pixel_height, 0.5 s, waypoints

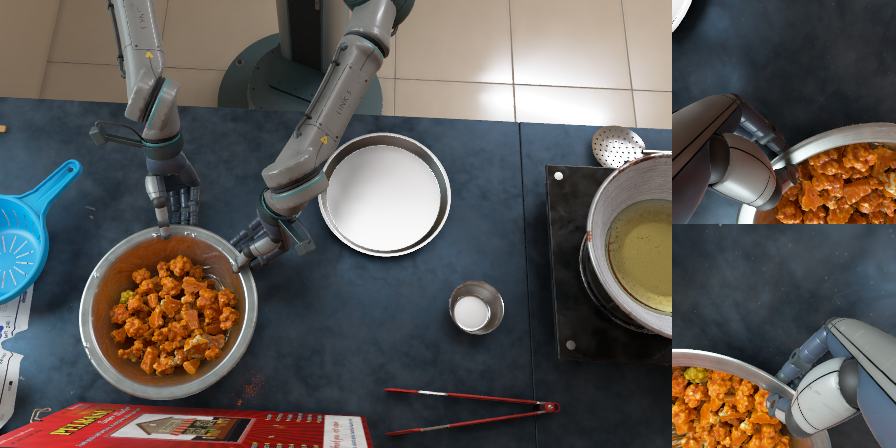R -259 1028 346, 9 30 -95, -4 96 29, 1, tips 16 39 122, 21 53 121, 4 56 123, -12 52 120, -28 53 107. L -137 1023 283, -76 46 -47, -40 -89 -24, 0, tips 16 -44 120, 21 -59 122, 4 -57 122, -13 -57 120, -27 -57 107. Camera 1101, 2 94 33, 100 -2 0

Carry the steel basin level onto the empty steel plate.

R166225082500500500499t503526487i499490496m501491496r500494497l500500500 L240262082501500500500t506466477i499520492m501511494r501508497l501502500
